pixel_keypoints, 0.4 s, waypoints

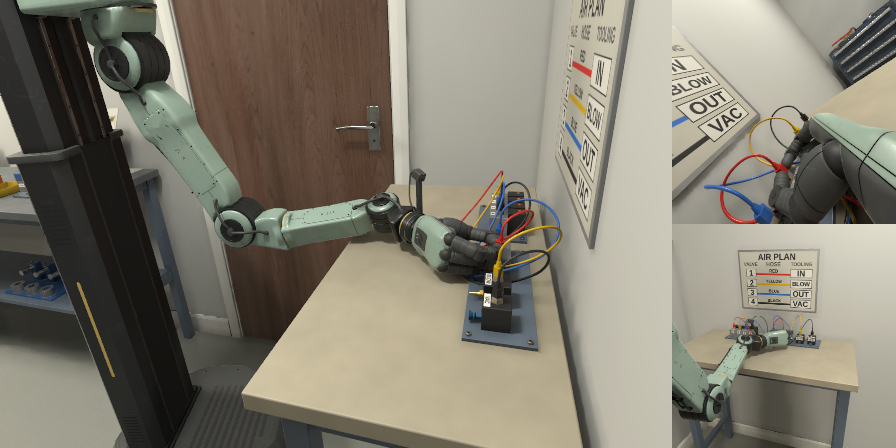R 289 44 739, 95 19 -25, -30 35 -89, 0, tips 25 41 129, 25 68 131, 8 54 76, -14 51 67. Camera 411, -9 -92 -39

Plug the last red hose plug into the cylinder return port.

R594527508662545509663552509t500522488i504479487m500499501r500500500
